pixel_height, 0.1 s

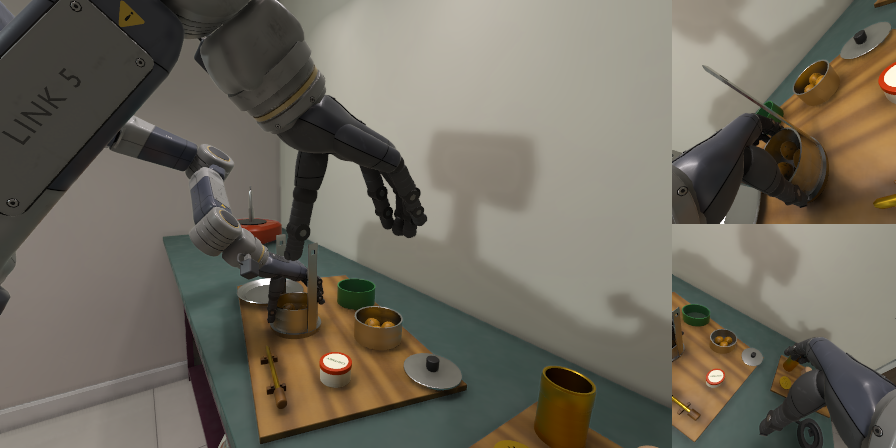R 13 69 323, 6 97 23, 86 -16 48, 96, tips 15 -12 123, 21 106 124, 4 106 125, -13 107 122, -28 104 102. L -78 302 642, 12 97 22, -88 21 -43, 96, tips 15 8 124, 21 -104 125, 4 -102 126, -12 -99 122, -28 -97 106. Base. Camera 360, 0 18 98, 100 -2 0

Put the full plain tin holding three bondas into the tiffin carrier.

R346232291500500500500 L295306059500500500501t500502499i500497499m500497500r500497500l500498499 B500500500
